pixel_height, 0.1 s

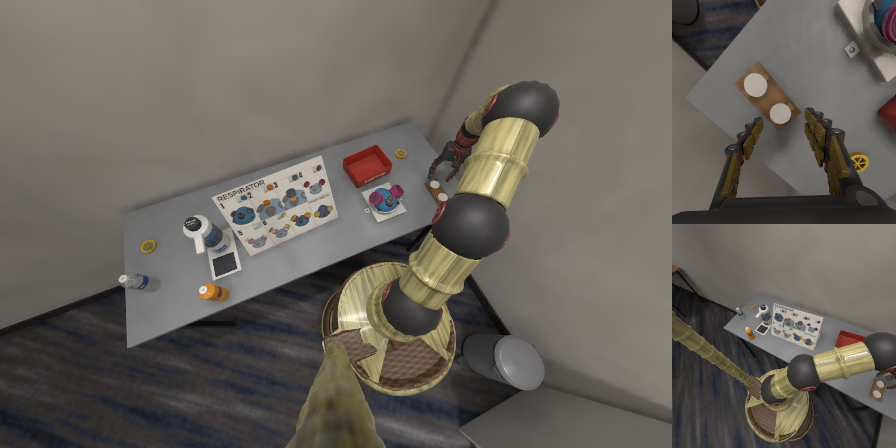R 473 843 624, -2 100 -1, -95 -2 30, 68. Base. Camera 936, 0 91 41, 100 0 0

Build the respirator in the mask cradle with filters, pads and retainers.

R438177076501502498500 B500500500
